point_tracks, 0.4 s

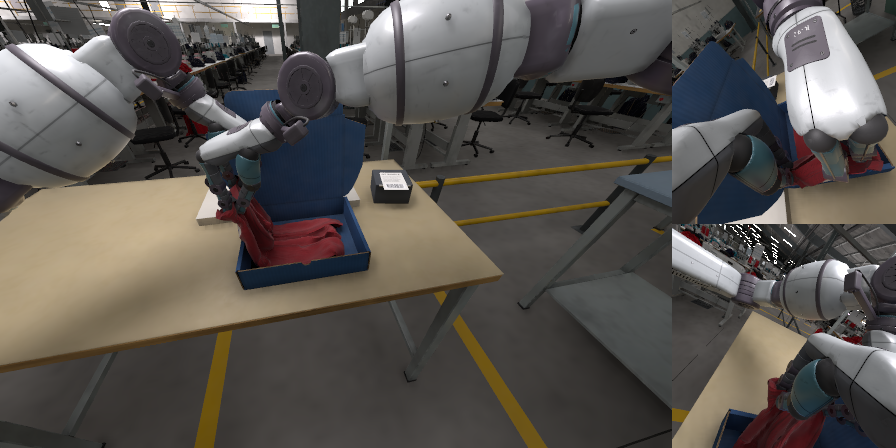R -199 -38 432, -23 78 59, -97 -21 -10, 0, tips 19 46 153, 30 63 155, 6 62 155. L -223 -105 517, -17 79 59, -87 16 -46, 0, tips 21 -43 154, 30 -63 155, 6 -62 153. Base. Camera 431, 0 -77 -63
0: (228.5, 141.6, 0.361)
1: (236.9, 204.3, 0.433)
2: (226.3, 202.0, 0.431)
3: (0.019, 0.046, 0.153)
4: (0.030, 0.063, 0.155)
5: (0.006, 0.062, 0.155)
10: (233.9, 123.1, 0.446)
11: (234.0, 178.0, 0.513)
12: (243.3, 177.4, 0.522)
13: (0.021, -0.043, 0.154)
14: (0.030, -0.063, 0.155)
15: (0.006, -0.062, 0.153)
base: (0.000, 0.000, 0.000)

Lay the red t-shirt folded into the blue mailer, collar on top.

0: (233.9, 147.3, 0.368)
1: (241.2, 208.1, 0.440)
2: (230.8, 205.9, 0.438)
3: (0.025, 0.076, 0.141)
4: (0.028, 0.040, 0.145)
5: (0.007, 0.052, 0.149)
10: (238.2, 127.9, 0.453)
11: (237.7, 181.3, 0.520)
12: (246.8, 180.7, 0.529)
13: (0.025, -0.078, 0.139)
14: (0.029, -0.040, 0.145)
15: (0.007, -0.055, 0.150)
